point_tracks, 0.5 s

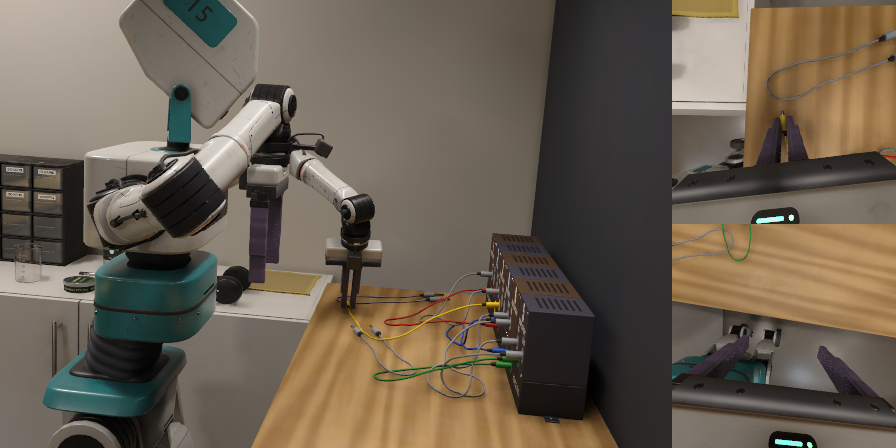R -116 66 1318, -6 98 18, -9 17 -98, 128. L 30 188 1961, -8 86 51, 100 5 7, 10. Base. Camera 552, 6 -98 -18
0: (267.2, 190.7, 1.296)
1: (271.2, 254.3, 1.390)
2: (255.5, 274.7, 1.245)
10: (351.7, 259.2, 1.900)
11: (353.6, 301.0, 1.962)
12: (341.1, 300.5, 1.960)
base: (0.000, 0.000, 0.000)

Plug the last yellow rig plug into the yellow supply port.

0: (267.2, 190.7, 1.296)
1: (271.1, 254.3, 1.390)
2: (255.4, 274.7, 1.245)
10: (368.6, 222.2, 1.891)
11: (373.5, 266.1, 1.948)
12: (365.5, 265.0, 1.953)
